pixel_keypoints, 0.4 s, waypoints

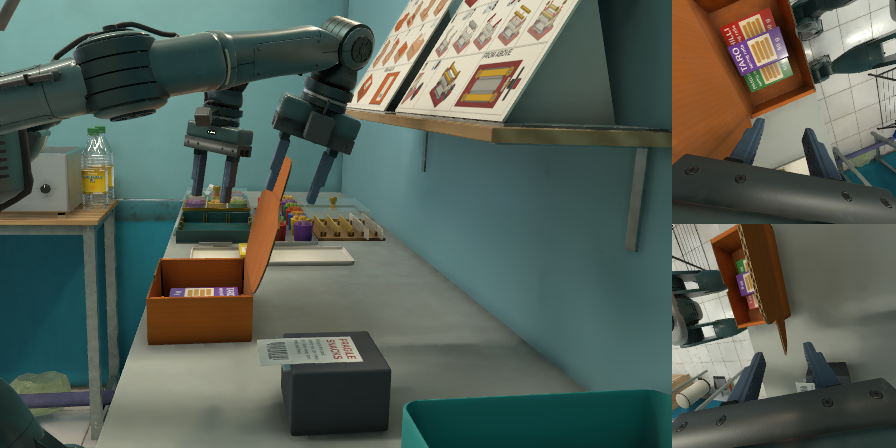R -61 -50 897, -35 90 24, 92 29 25, 50. L -221 -55 1136, -17 97 16, -90 -22 38, 50. Base. Camera 361, 4 -98 -19

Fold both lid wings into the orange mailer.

R485325499433434499480457499 L412323535377411517415425538 B500500500
